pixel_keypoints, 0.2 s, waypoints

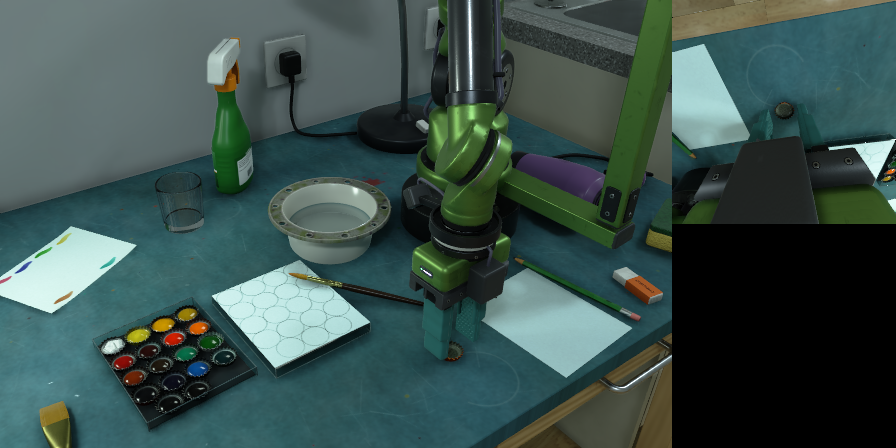R 128 122 729, 1 84 54, -80 32 -50, 38. Camera 525, -1 -84 -54

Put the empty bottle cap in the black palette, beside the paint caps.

R625531500633649501595681501
